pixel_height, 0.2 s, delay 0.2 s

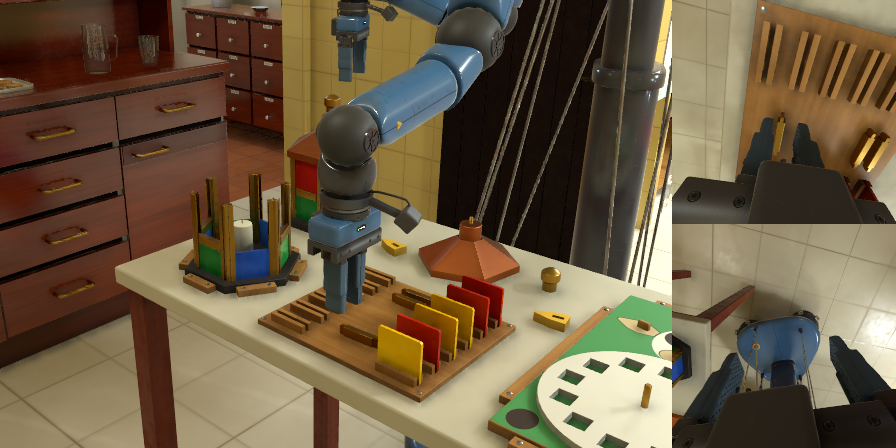R 40 321 1688, 0 100 0, 31 0 95, 94. L 16 472 897, 0 100 0, 63 0 78, 24. Base. Camera 526, 0 38 93, 100 -1 0

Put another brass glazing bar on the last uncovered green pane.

R351071205 L360315038499499499500 B500500500
